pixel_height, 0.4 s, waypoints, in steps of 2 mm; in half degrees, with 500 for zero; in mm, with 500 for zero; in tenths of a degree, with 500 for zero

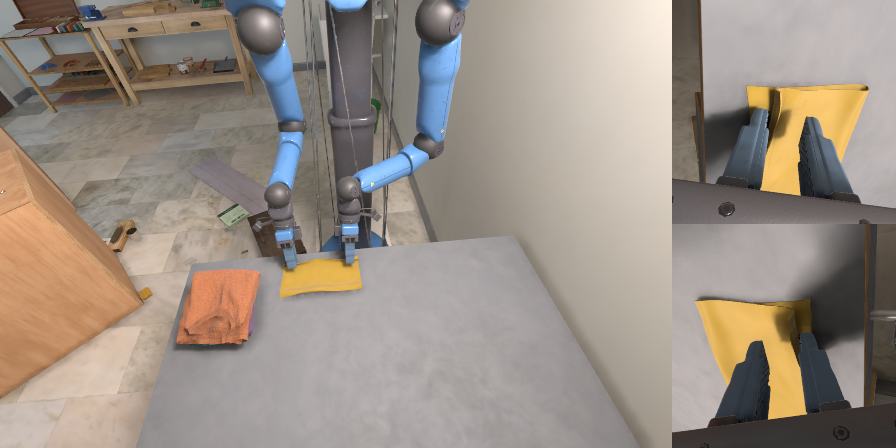R -192 813 591, 9 89 -45, -5 46 89, 28. L -7 813 602, -3 89 -45, 5 -45 -89, 28. Base. Camera 1643, -5 73 68, 100 6 0

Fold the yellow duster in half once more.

R290250431512500500500 L348245431512500500500 B500500500
